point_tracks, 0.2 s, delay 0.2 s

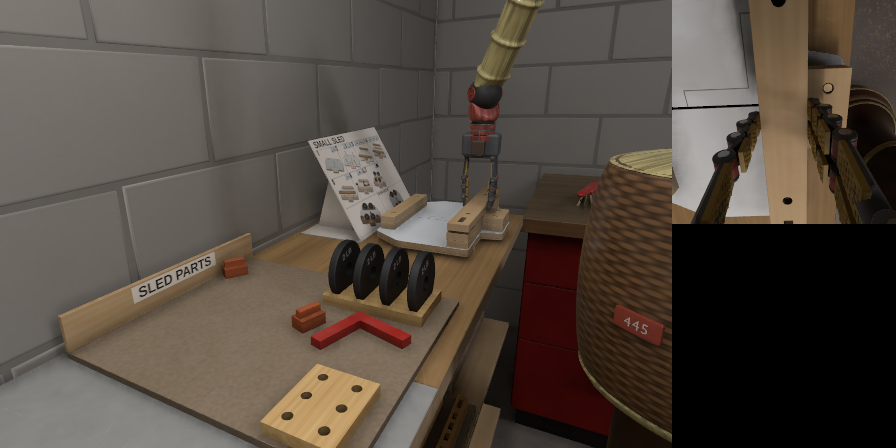R 385 -65 1177, 3 95 30, 87 12 -47, 49. Base. Camera 390, -3 -96 -29
0: (479.7, 154.7, 1.141)
1: (463.8, 197.8, 1.193)
2: (490.0, 200.2, 1.160)
base: (0.000, 0.000, 0.000)

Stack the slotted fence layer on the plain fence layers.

0: (479.8, 156.8, 1.142)
1: (465.7, 200.0, 1.192)
2: (488.3, 202.0, 1.164)
